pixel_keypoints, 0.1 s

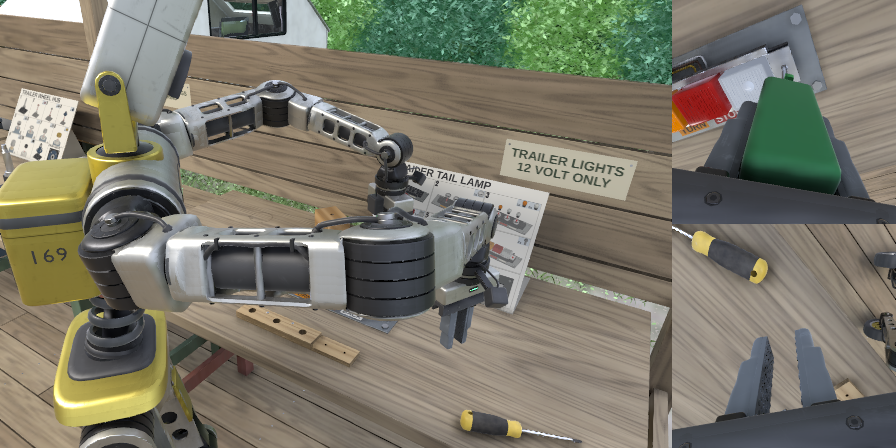R 192 184 788, -2 90 43, -87 20 -46, 19. L 110 39 1062, -3 90 44, 42 41 -81, 42. Base. Camera 1514, 3 -90 -44

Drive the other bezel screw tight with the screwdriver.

R626573501624661501607672501 L552456504551534520546528489 B500500500
